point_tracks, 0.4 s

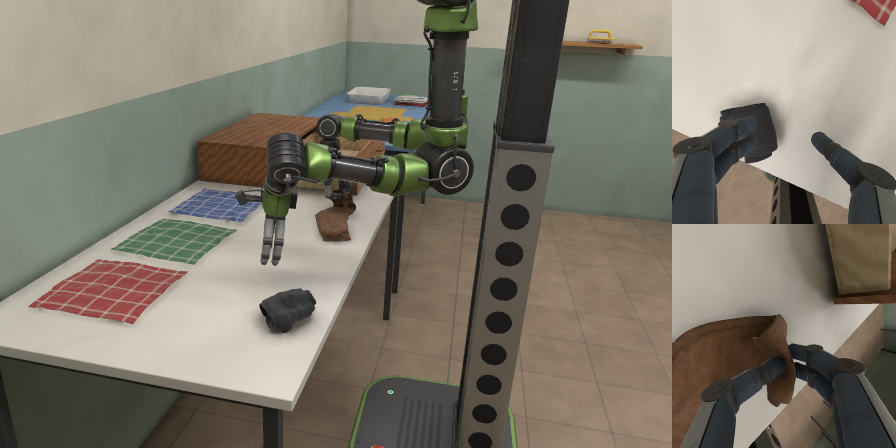R 15 -94 1812, 30 64 71, 53 -73 43, 1, tips 0 -6 140, 12 11 145, -12 13 145. L -143 56 1215, -17 92 34, -15 -37 92, 59, tips 0 39 146, 12 -38 147, -12 -38 146. Base. Camera 642, 3 -93 -37
0: (328.2, 166.9, 1.727)
1: (338.1, 195.9, 1.807)
2: (341.6, 191.2, 1.816)
3: (0.000, -0.006, 0.140)
4: (0.012, 0.011, 0.145)
5: (-0.012, 0.013, 0.145)
10: (275.7, 196.5, 1.174)
11: (267.6, 241.7, 1.252)
12: (269.2, 256.9, 1.179)
13: (0.000, 0.039, 0.146)
14: (0.012, -0.038, 0.147)
15: (-0.012, -0.038, 0.146)
base: (0.000, 0.000, 0.000)

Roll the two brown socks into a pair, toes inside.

0: (324.3, 171.4, 1.717)
1: (338.3, 195.0, 1.807)
2: (341.2, 189.9, 1.813)
3: (0.000, 0.013, 0.129)
4: (0.012, -0.009, 0.135)
5: (-0.012, -0.008, 0.135)
10: (275.8, 196.5, 1.174)
11: (267.6, 241.7, 1.252)
12: (269.3, 256.9, 1.179)
